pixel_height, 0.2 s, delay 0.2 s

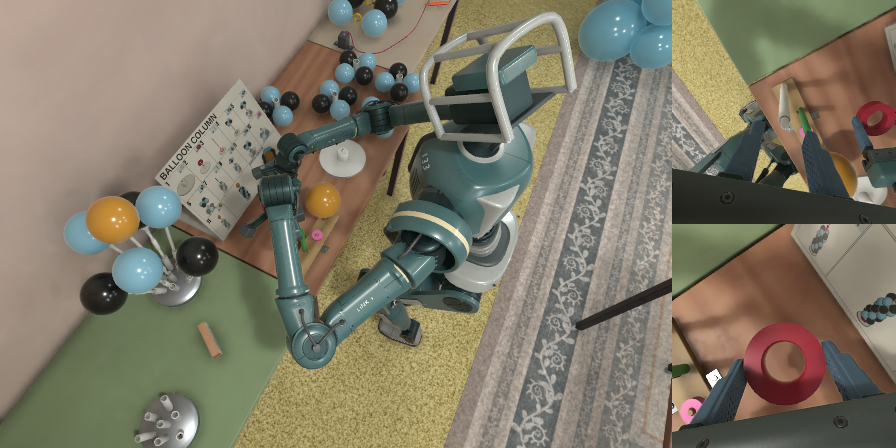R -179 1061 617, -32 91 -28, -67 -1 74, 74. L -112 891 425, 0 100 1, -39 -1 92, 39. Base. Camera 1144, 0 89 46, 100 0 0

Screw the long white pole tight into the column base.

R291174122500512499494 L287235253 B500500500
